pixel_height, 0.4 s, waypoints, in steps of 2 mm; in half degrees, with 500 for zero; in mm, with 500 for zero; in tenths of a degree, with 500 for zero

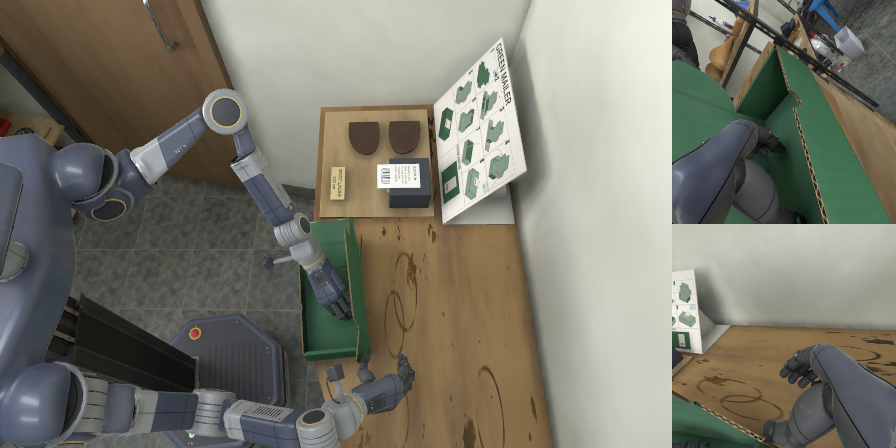R 22 1012 193, 4 71 71, 100 0 -6, 57, tips 15 12 125, 21 83 125, 4 83 125, -12 84 121, -28 86 109. L -84 1146 375, 35 93 5, -26 5 96, 81, tips 10 5 123, 16 -85 126, 4 -96 125, -12 -97 122, -28 -97 106. Base. Camera 2022, -7 89 46, 100 8 0

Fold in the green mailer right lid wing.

R377359504500499501501t501498500i500500500m500500500r500500500l500500500 L338299429502501503502t505496501i505490500m500501500r500500500l500500500 B500500500
